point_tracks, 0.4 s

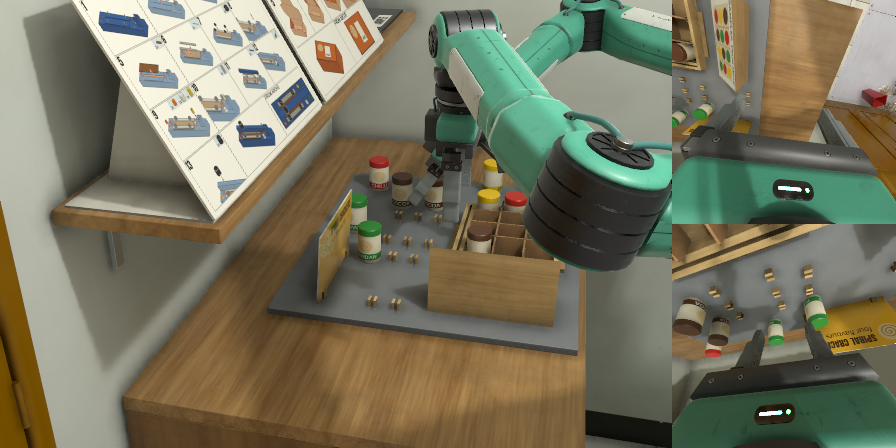R 154 -62 1450, -48 68 55, -36 42 -83, 60. L 163 -40 1075, 2 90 44, -27 43 -86, 110. Base. Camera 723, -2 -90 -44
0: (457.2, 140.2, 1.384)
1: (425.9, 180.8, 1.483)
2: (413.9, 197.7, 1.417)
10: (460.7, 107.4, 1.022)
11: (449.3, 213.3, 1.019)
12: (462.8, 175.0, 1.131)
base: (0.000, 0.000, 0.000)

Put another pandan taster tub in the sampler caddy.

0: (409.7, 134.2, 1.431)
1: (386.1, 172.8, 1.534)
2: (367.9, 188.0, 1.472)
10: (460.8, 107.3, 1.022)
11: (449.4, 213.2, 1.019)
12: (462.9, 174.9, 1.131)
